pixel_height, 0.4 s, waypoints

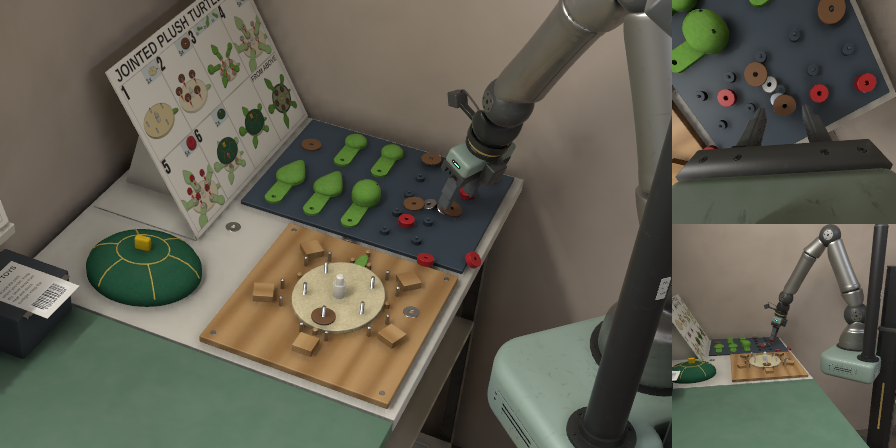R 270 1066 1488, -19 95 23, 76 -1 65, 48. Base. Camera 1104, 4 61 79, 100 -6 0

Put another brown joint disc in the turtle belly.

R453204013499507501500 B500500500
